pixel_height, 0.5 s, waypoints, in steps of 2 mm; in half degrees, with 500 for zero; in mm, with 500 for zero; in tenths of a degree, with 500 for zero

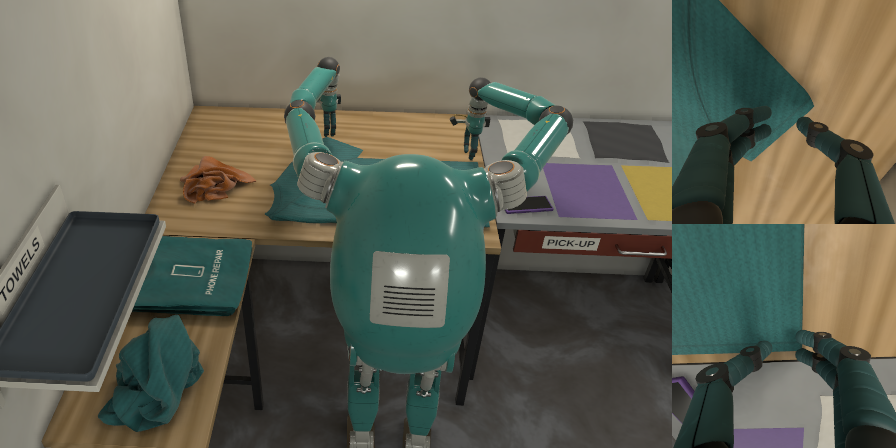R 458 1216 1879, 0 100 0, 5 0 100, 26, tips 0 -22 145, 12 21 147, -12 20 146. L -22 1212 2017, -1 100 0, -13 -1 99, 27, tips 0 23 145, 12 -22 147, -12 -22 147. Base. Camera 2074, 0 63 78, 100 0 0

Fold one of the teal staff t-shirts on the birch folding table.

R470155421500500500501t500500500i500501500m500500500 L327132422500500500501t500500500i500500500m500500500 B500500500
